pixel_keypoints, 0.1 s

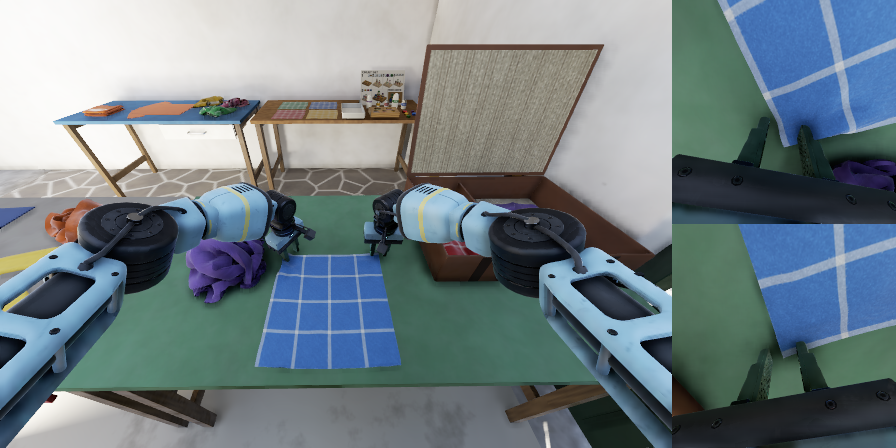R 139 91 733, -1 67 75, -100 -2 1, 30. L -146 94 730, 1 67 74, -58 61 -54, 35. Base. Head 0 41. Camera 1377, 0 -75 -66

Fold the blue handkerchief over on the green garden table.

R548501483552539480533537488 L447503484447547488460532484 E500500
